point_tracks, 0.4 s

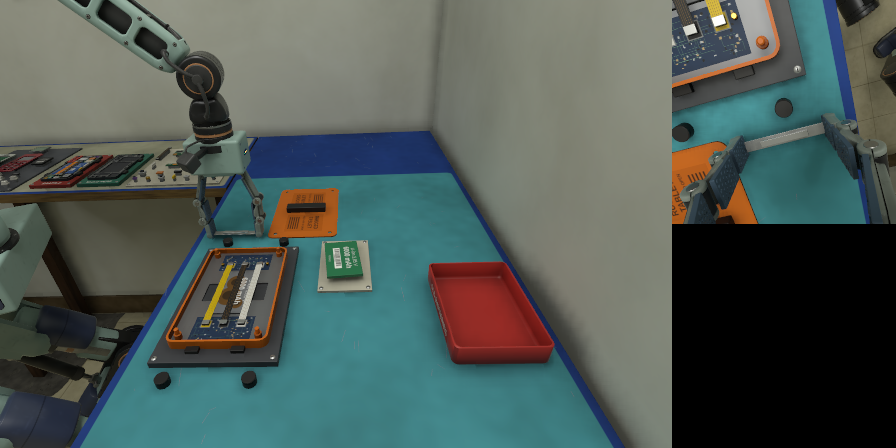R -198 6 742, 5 86 51, -100 3 5, 83. Base. Camera 400, -4 -86 -52
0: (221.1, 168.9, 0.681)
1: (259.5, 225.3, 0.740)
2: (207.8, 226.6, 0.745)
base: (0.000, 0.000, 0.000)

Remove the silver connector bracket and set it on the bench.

0: (221.2, 171.3, 0.682)
1: (262.4, 227.1, 0.742)
2: (205.7, 228.8, 0.747)
